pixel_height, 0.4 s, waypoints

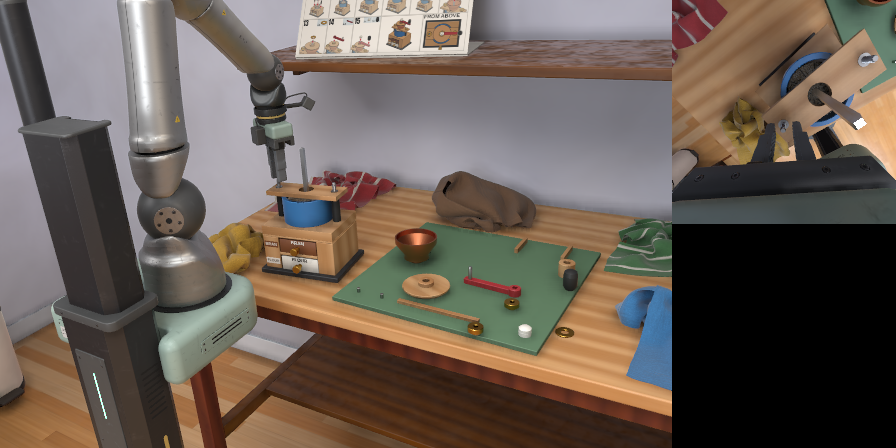R -162 436 1340, 1 100 0, 49 0 -87, 22. Base. Camera 649, -3 39 92, 100 8 0

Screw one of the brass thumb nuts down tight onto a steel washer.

R293177223500483501500 B500500500
